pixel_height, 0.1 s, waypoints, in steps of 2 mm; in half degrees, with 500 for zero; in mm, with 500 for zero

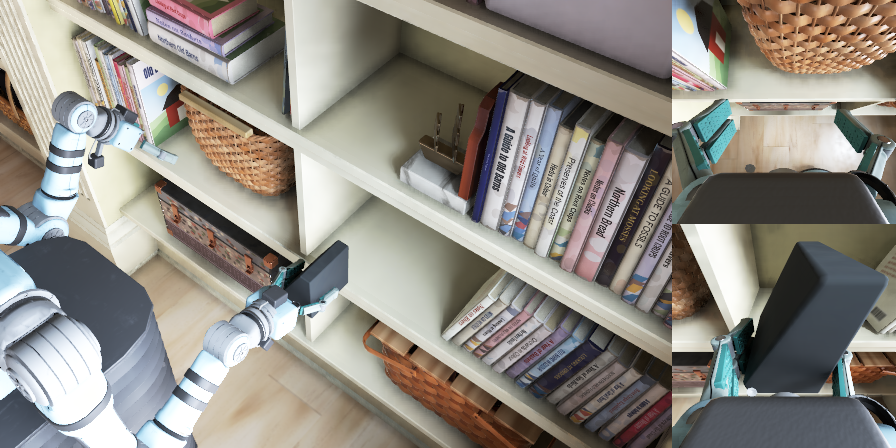R -46 1078 794, 61 28 74, 77 0 -64, 75. L -387 1005 1097, 39 79 47, 77 0 -63, 120. Camera 1761, 0 75 66, 100 0 0

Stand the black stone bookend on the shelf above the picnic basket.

R312282341500500500490 L153146377
